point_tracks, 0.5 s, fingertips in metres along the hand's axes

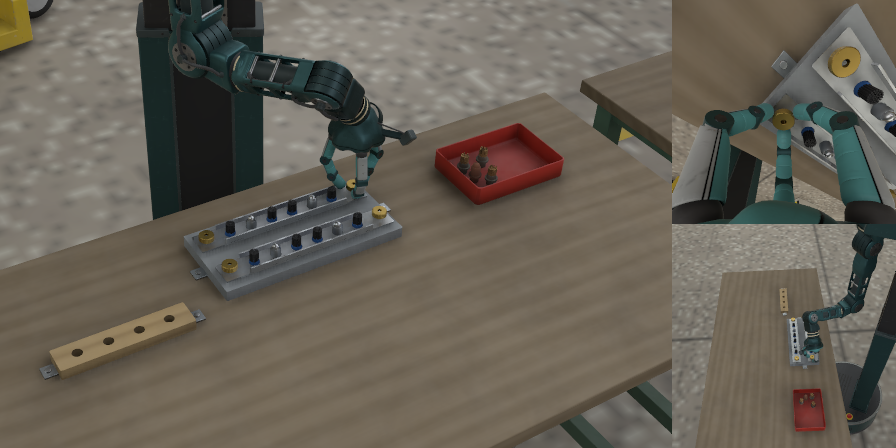R 30 -72 1986, -4 78 62, -73 40 -55, 27, tips 0 -23 152, 18 11 152, -19 11 153. Base. Camera 1229, 4 -78 -63
0: (355.8, 126.0, 1.911)
1: (361.7, 177.4, 1.999)
2: (342.5, 187.6, 1.973)
3 thumb: (0.000, -0.023, 0.152)
4 index: (0.018, 0.011, 0.152)
5 middle: (-0.019, 0.011, 0.153)
base: (0.000, 0.000, 0.000)

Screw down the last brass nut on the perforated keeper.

0: (356.3, 126.1, 1.911)
1: (356.3, 178.7, 1.995)
2: (349.7, 186.6, 1.976)
3 thumb: (0.000, -0.017, 0.152)
4 index: (0.014, 0.008, 0.151)
5 middle: (-0.013, 0.008, 0.151)
